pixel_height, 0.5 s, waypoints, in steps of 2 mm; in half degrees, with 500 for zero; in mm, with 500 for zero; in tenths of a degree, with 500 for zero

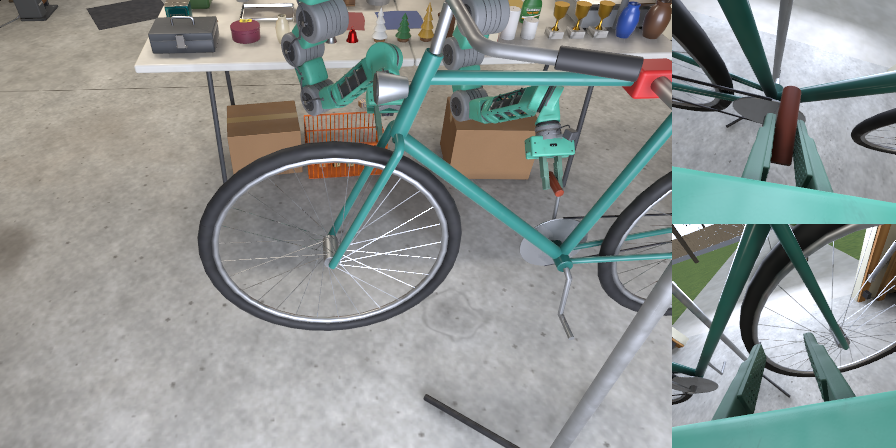R 140 725 1078, 5 40 -92, -100 0 -5, 50. L 559 860 1038, 5 68 -73, -100 2 -5, 22. Base. Camera 1700, 0 69 73, 100 0 0

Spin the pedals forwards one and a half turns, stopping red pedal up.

R391136488500500500500 L490233345500500502489 B500500500
